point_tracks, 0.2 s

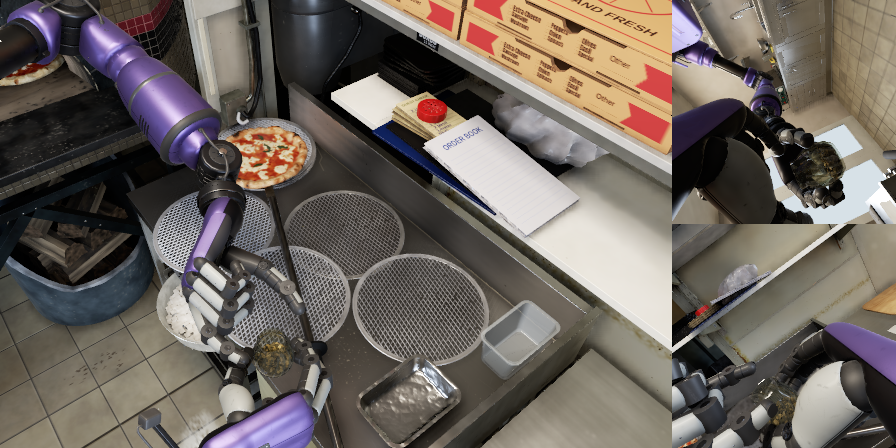R -110 237 1043, -8 -44 90, 100 -6 6, 65, tips 27 34 217, 42 124 219, 11 125 219, -18 76 98, -39 73 89. L -119 181 1017, 72 65 -22, 65 -54 52, 73, tips 26 -15 218, 27 -153 219, 11 -76 130, -17 -71 115, -37 -68 104. Camera 2106, 0 -69 -72
0: (272.2, 403.4, 0.935)
1: (249.8, 357.1, 1.040)
2: (297.1, 353.7, 1.045)
3: (0.027, 0.034, 0.217)
4: (0.042, 0.124, 0.219)
5: (0.011, 0.125, 0.219)
6: (-0.018, 0.076, 0.098)
7: (-0.039, 0.073, 0.089)
10: (220.0, 280.2, 1.044)
11: (285.2, 310.1, 1.042)
12: (247.2, 344.0, 0.993)
13: (0.026, -0.015, 0.218)
14: (0.027, -0.153, 0.219)
15: (0.011, -0.076, 0.130)
16: (-0.017, -0.071, 0.115)
17: (-0.037, -0.068, 0.104)

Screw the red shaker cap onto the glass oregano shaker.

0: (271.9, 403.4, 0.935)
1: (253.8, 356.9, 1.041)
2: (292.9, 354.2, 1.045)
3: (0.029, 0.060, 0.213)
4: (0.040, 0.111, 0.217)
5: (0.010, 0.112, 0.216)
7: (-0.038, 0.073, 0.089)
10: (223.3, 264.4, 1.037)
11: (290.3, 291.3, 1.040)
12: (255.9, 325.6, 0.989)
14: (0.026, -0.149, 0.220)
15: (0.010, -0.076, 0.129)
17: (-0.037, -0.069, 0.104)
